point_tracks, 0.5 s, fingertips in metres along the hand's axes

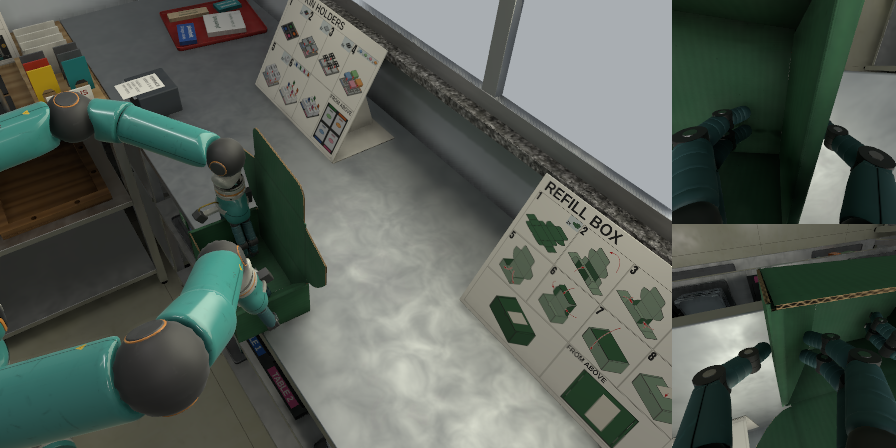R -129 152 1091, 18 39 90, -48 -76 43, 32, tips 0 -23 144, 12 28 146, -12 24 146. L -211 33 1259, -4 67 74, -54 -64 55, 72, tips 0 45 145, 12 -44 146, -12 -45 146. Base. Camera 948, 0 -70 -72
0: (244.8, 285.9, 0.983)
1: (271.6, 316.8, 1.080)
2: (259.4, 293.6, 1.102)
3 thumb: (0.000, -0.023, 0.144)
4 index: (0.012, 0.028, 0.146)
5 middle: (-0.012, 0.024, 0.146)
10: (230.7, 199.5, 1.170)
11: (226.6, 224.7, 1.284)
12: (246.0, 252.9, 1.234)
13 thumb: (0.000, 0.045, 0.145)
14 index: (0.012, -0.044, 0.146)
15 middle: (-0.012, -0.045, 0.146)
base: (0.000, 0.000, 0.000)

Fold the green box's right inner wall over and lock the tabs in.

0: (241.9, 283.2, 0.998)
1: (274.0, 317.8, 1.084)
2: (264.5, 301.0, 1.108)
3 thumb: (0.000, -0.018, 0.144)
4 index: (0.012, 0.022, 0.145)
5 middle: (-0.012, 0.018, 0.145)
10: (232.1, 206.0, 1.180)
11: (225.6, 228.0, 1.296)
12: (245.6, 258.6, 1.247)
14 index: (0.012, -0.044, 0.147)
15 middle: (-0.012, -0.052, 0.148)
